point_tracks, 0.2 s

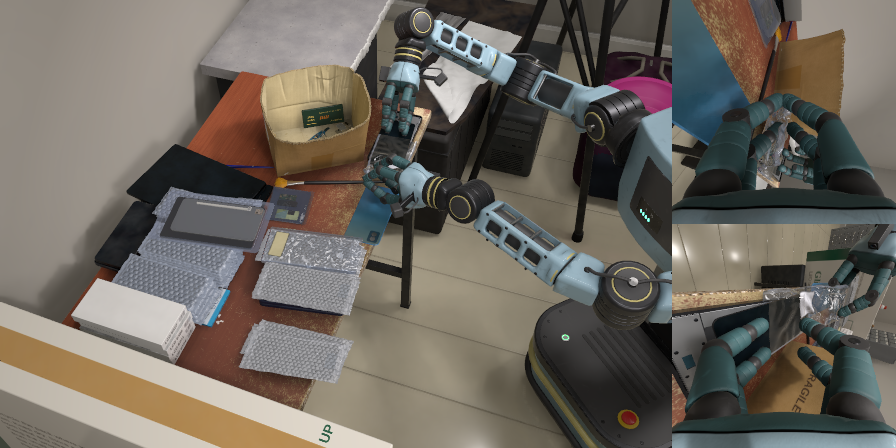R 127 -210 1591, -18 98 -2, -20 -6 -98, 31, tips 19 -24 131, 19 23 131, -19 24 131, -19 -23 131. L 78 -95 1475, -74 -25 62, -20 -81 -56, 0, tips 19 4 132, 19 -7 133, -19 -6 133, -19 10 133. Camera 1127, -5 -65 -76
0: (404.4, 70.0, 1.593)
1: (395.7, 127.0, 1.615)
2: (392.7, 122.5, 1.566)
3: (0.019, -0.024, 0.131)
4: (0.019, 0.023, 0.131)
5: (-0.019, 0.024, 0.131)
6: (-0.019, -0.023, 0.131)
10: (423.8, 188.1, 1.400)
11: (373.5, 170.7, 1.469)
12: (375.3, 179.1, 1.480)
13: (0.019, 0.004, 0.132)
14: (0.019, -0.007, 0.133)
15: (-0.019, -0.006, 0.133)
16: (-0.019, 0.010, 0.133)

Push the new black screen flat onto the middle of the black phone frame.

0: (404.2, 71.9, 1.595)
1: (395.4, 128.8, 1.617)
2: (392.4, 124.2, 1.567)
6: (-0.019, -0.024, 0.131)
10: (423.8, 188.1, 1.400)
11: (373.6, 170.6, 1.469)
12: (375.3, 179.1, 1.480)
13: (0.019, -0.010, 0.125)
14: (0.019, 0.015, 0.121)
15: (-0.019, 0.015, 0.121)
16: (-0.019, -0.012, 0.122)
